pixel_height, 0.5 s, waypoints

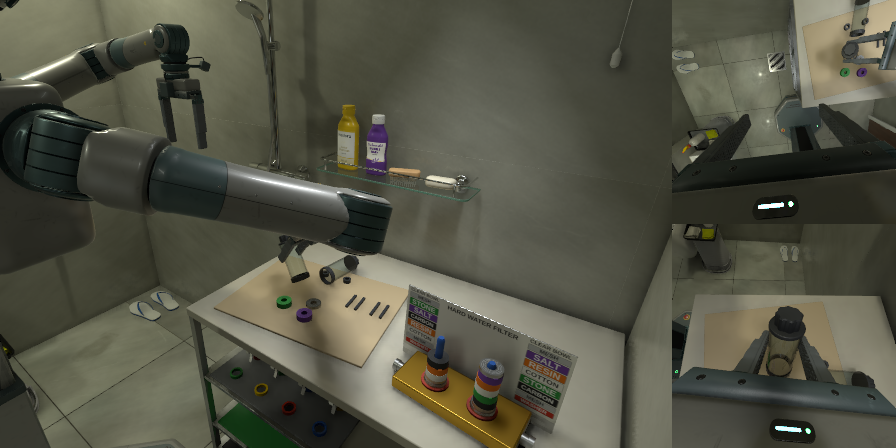R -131 555 1012, -42 81 42, 71 1 70, 54. L -420 233 1082, 0 100 0, 82 0 -57, 128. Base. Camera 678, 0 41 91, 100 -1 0

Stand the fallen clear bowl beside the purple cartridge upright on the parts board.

R287249120534493535490 L186140445 B500500500
